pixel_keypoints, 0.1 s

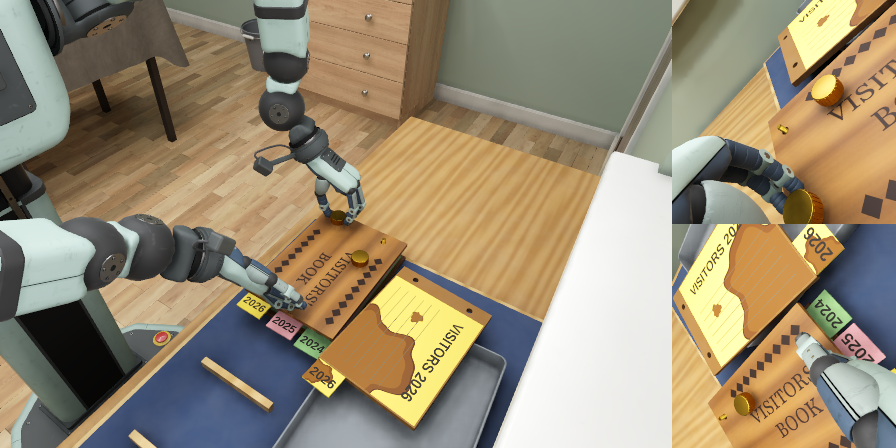R -56 32 626, 71 -45 54, 21 87 45, 25, tips 46 87 62, 22 121 81, 4 128 82, -14 118 87. L 3 -18 793, -1 74 68, -94 -23 24, 22, tips 14 -23 104, 21 -59 106, 5 -56 105, -9 -36 47. Base. Camera 595, 1 -73 -68

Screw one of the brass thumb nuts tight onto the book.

R382607502452513501461559505t500500500i500501499m496506494r500504495 L501398500486483496513486505t500501500i500500500m500500500r500500500 B500500500
